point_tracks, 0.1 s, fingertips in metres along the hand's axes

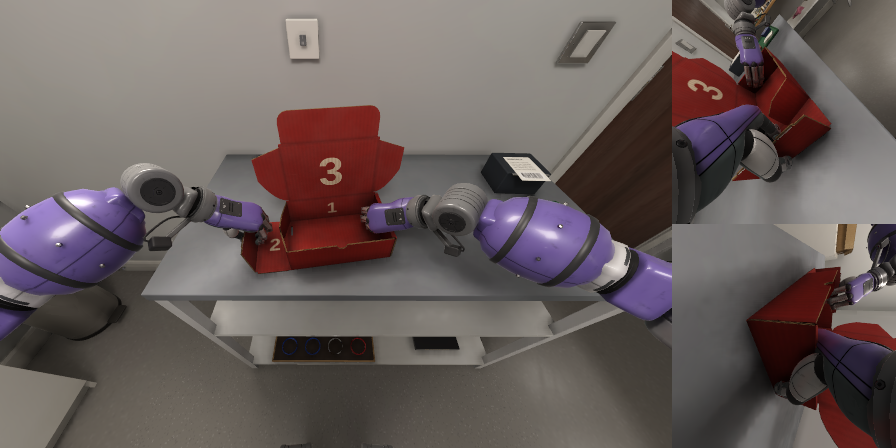R 109 -14 576, 0 -12 99, -98 19 2, 4, tips 16 39 123, 21 59 124, 4 58 125, -13 57 121. L -193 36 526, -8 48 87, -98 13 -16, 0, tips 16 -42 121, 22 -56 124, 4 -57 123, -13 -57 122. Base. Head 0 48. Camera 442, 0 -67 -74
0: (388.5, 223.3, 0.457)
1: (382.0, 216.7, 0.576)
2: (372.9, 218.4, 0.577)
3 thumb: (0.016, 0.039, 0.123)
4 index: (0.021, 0.059, 0.124)
5 middle: (0.004, 0.058, 0.125)
6 ring: (-0.013, 0.057, 0.121)
10: (237.2, 211.8, 0.421)
11: (248.3, 239.1, 0.525)
12: (257.2, 237.9, 0.528)
13 thumb: (0.016, -0.042, 0.121)
14 index: (0.022, -0.056, 0.124)
15 middle: (0.004, -0.057, 0.123)
16 ring: (-0.013, -0.057, 0.122)
base: (0.000, 0.000, 0.000)
head: (0.000, 0.839)

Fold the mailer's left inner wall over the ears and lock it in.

0: (388.5, 226.5, 0.463)
1: (381.3, 218.5, 0.582)
2: (373.7, 220.0, 0.582)
3 thumb: (0.017, 0.064, 0.111)
4 index: (0.020, 0.046, 0.119)
5 middle: (0.005, 0.050, 0.121)
6 ring: (-0.012, 0.055, 0.120)
10: (237.5, 211.7, 0.422)
11: (248.4, 239.0, 0.526)
12: (257.2, 237.8, 0.529)
13 thumb: (0.018, -0.061, 0.113)
14 index: (0.020, -0.041, 0.118)
15 middle: (0.004, -0.051, 0.122)
16 ring: (-0.012, -0.053, 0.120)
